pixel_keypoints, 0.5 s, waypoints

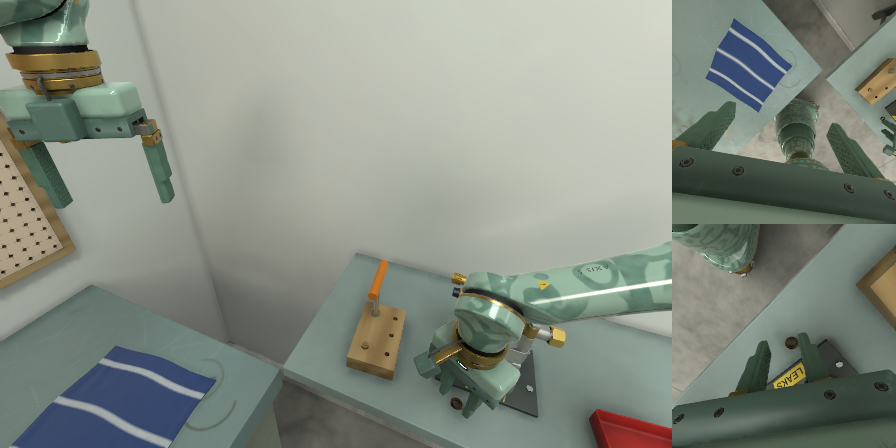R 196 279 506, 0 85 53, -57 -44 70, 34. L -269 -37 380, 0 84 54, 99 -6 9, 110. Base. Camera 1413, 0 -84 -54

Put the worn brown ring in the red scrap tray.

R637684558638762568605741534 L234294501
